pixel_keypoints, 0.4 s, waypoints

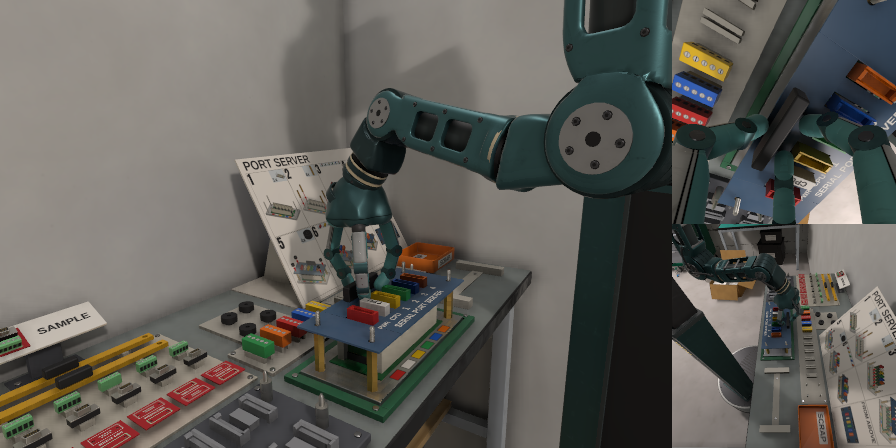R 42 89 638, 9 98 19, 81 4 -59, 33, tips 0 -25 153, 21 12 153, -21 12 153. Base. Camera 320, -3 -98 -22

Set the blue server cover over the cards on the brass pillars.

R515435489505555491538561488t500499500i503502500m499501500 B500500500
